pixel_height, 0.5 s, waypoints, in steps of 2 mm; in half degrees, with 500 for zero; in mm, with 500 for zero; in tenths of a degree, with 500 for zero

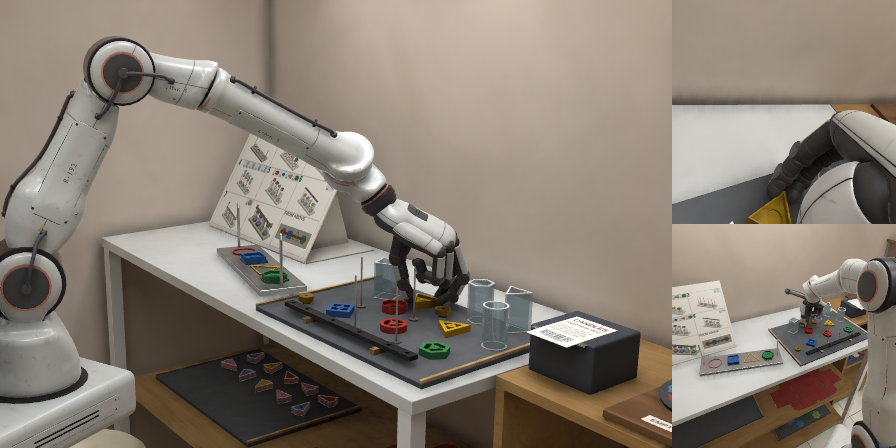R 169 519 1591, 5 99 13, 98 -3 -18, 34, tips 21 35 177, 34 87 179, 9 93 178, -14 57 94, -30 55 85. Base. Camera 1350, 0 24 97, 100 0 0

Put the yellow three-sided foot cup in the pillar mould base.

R427293415500500500483t501507499i499495498m500496499r500501493l500502493 B500500500
